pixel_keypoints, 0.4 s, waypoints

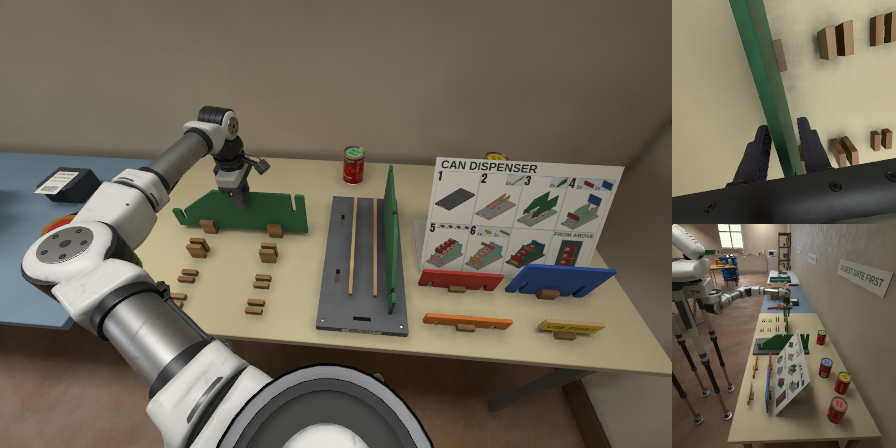R -247 -62 755, 0 66 75, -9 74 -66, 30. Base. Head -5 48. Camera 651, 0 -67 -74

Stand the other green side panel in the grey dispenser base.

R396410500409460487407468513 B500500500 E500500
